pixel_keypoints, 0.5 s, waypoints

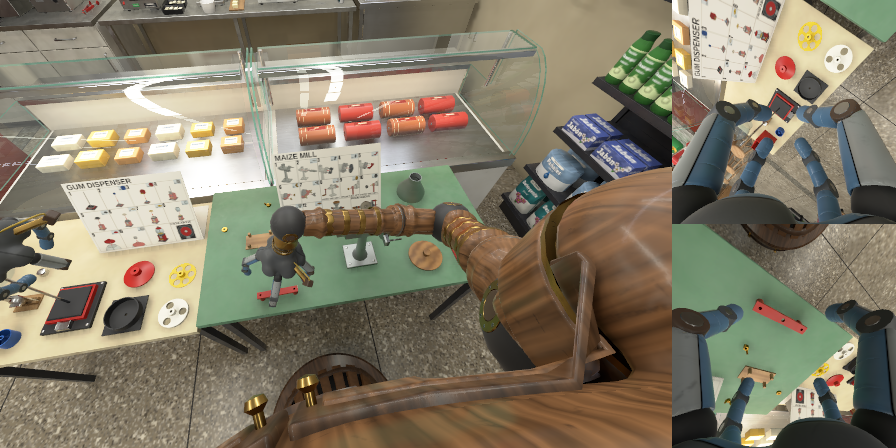R -184 159 800, -27 57 78, -96 -16 -22, 154, tips 0 -86 179, 87 0 179, 0 87 179, -87 0 179. L -665 83 567, -32 28 90, 94 22 27, 56, tips 0 38 179, 37 0 179, 0 -38 179, -37 0 179. Base. Camera 901, 0 -57 -82

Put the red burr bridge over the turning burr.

R431572567464586554412601578t500500500i500500500m500500500r500500500 L154539500224559502178549499t500500500i500500500m500500500r500500500 B500500500
